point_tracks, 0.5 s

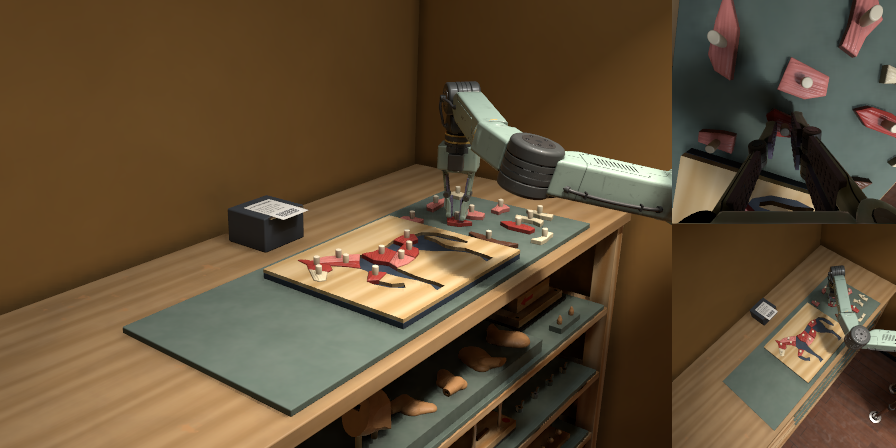R 264 -32 1752, 1 94 34, 95 10 -30, 18. Base. Camera 617, 0 -94 -34
0: (458.0, 155.3, 1.712)
1: (447.1, 207.7, 1.758)
2: (464.4, 209.3, 1.747)
base: (0.000, 0.000, 0.000)

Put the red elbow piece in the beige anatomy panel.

0: (458.1, 155.2, 1.711)
1: (451.2, 207.9, 1.755)
2: (460.3, 208.8, 1.749)
